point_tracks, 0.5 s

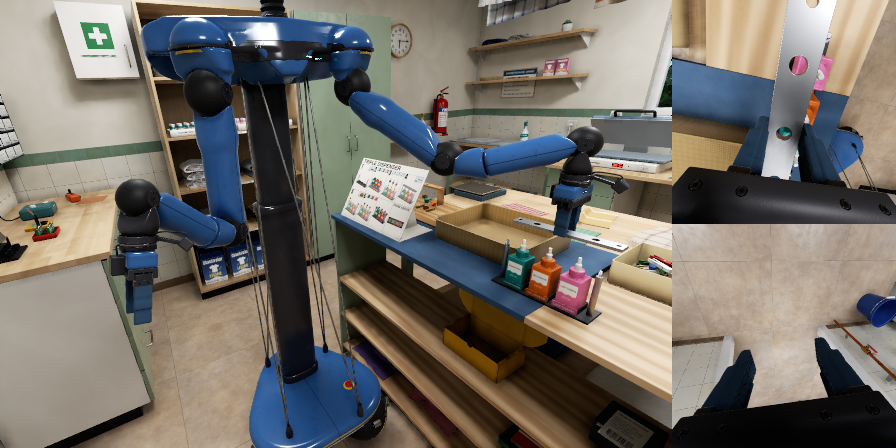R -390 173 647, -3 100 6, 66 7 -75, 69. L 600 14 860, 5 93 37, -85 24 -48, 36. Base. Camera 555, -5 -93 -36
0: (137.4, 250.1, 0.640)
1: (133.1, 304.8, 0.680)
2: (142.2, 316.9, 0.614)
10: (573.6, 183.9, 0.816)
11: (558.3, 231.1, 0.847)
12: (569.2, 225.9, 0.874)
base: (0.000, 0.000, 0.000)

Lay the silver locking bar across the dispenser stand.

0: (137.2, 249.7, 0.641)
1: (132.9, 304.4, 0.681)
2: (142.0, 316.4, 0.614)
10: (567.8, 190.4, 0.830)
11: (556.6, 234.9, 0.869)
12: (560.4, 233.0, 0.879)
